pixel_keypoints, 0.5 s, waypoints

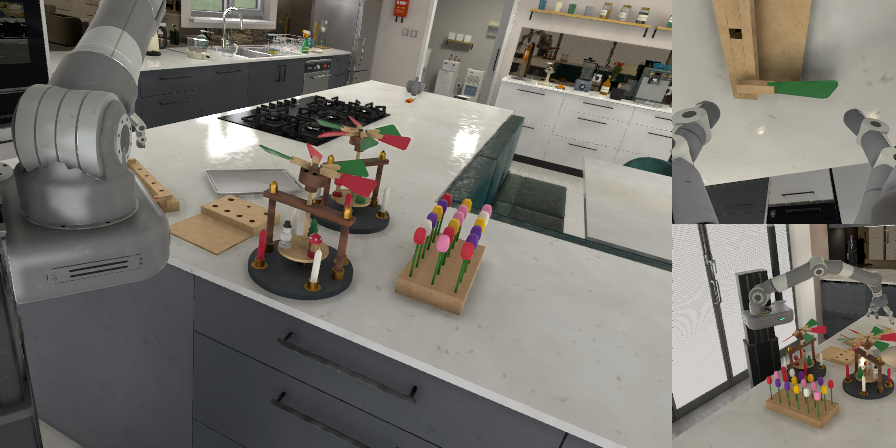R -656 -236 1399, -26 76 60, -78 20 -59, 126, tips 0 -77 176, 30 124 158, 0 72 179, -30 121 160. Base. Camera 569, 14 -89 -43

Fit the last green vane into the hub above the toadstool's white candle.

R278336507306386508251395505t500498499i500501499m500503499r500503496 B500500500
